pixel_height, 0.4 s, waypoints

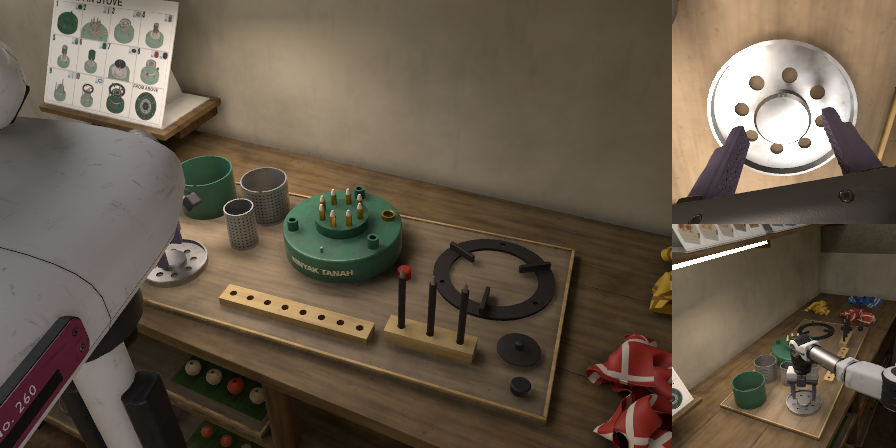R -371 726 917, 0 100 -1, -15 -1 -99, 66. Base. Camera 779, -3 60 80, 100 5 0

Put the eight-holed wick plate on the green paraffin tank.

R171256032 B500500500
